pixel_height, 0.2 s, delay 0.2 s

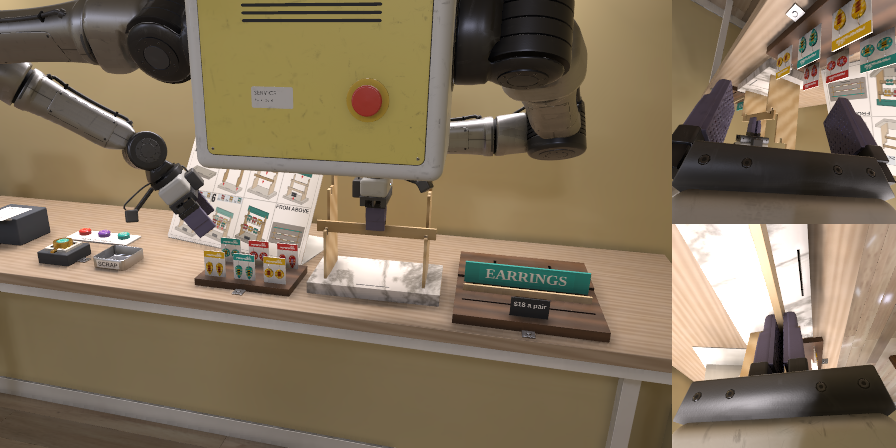R 84 373 1090, 0 100 0, -22 0 -97, 5. L -263 353 1057, 56 82 14, -23 0 97, 94. Base. Camera 508, 0 32 95, 100 0 0

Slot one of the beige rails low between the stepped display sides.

R375229121500500500495
